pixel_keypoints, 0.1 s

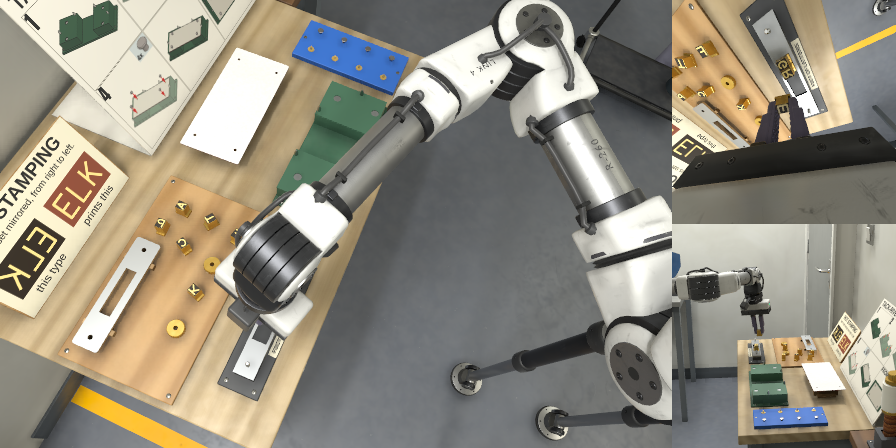R -108 116 678, -24 37 90, 77 64 -6, 15. Base. Camera 771, 10 -40 -91

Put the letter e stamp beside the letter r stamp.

R428602527421632524434642525 B500500500
